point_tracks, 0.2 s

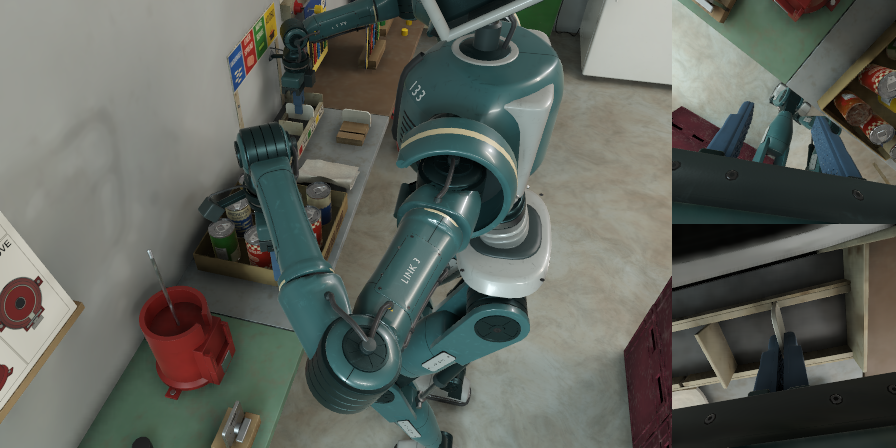R -98 -311 1492, 2 71 71, 27 -68 68, 3. L -90 49 866, 2 70 71, -17 -70 70, 61. Base. Camera 1692, -3 -70 -71
0: (295.5, 66.8, 1.407)
1: (297.3, 109.5, 1.484)
2: (299.9, 104.9, 1.499)
10: (269.5, 198.1, 0.781)
11: (275.0, 236.1, 0.895)
12: (279.9, 274.6, 0.838)
base: (0.000, 0.000, 0.000)

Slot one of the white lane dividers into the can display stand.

0: (295.5, 67.1, 1.408)
1: (295.9, 112.2, 1.477)
2: (301.3, 103.0, 1.508)
10: (269.4, 198.1, 0.781)
11: (274.9, 236.1, 0.895)
12: (279.9, 274.5, 0.838)
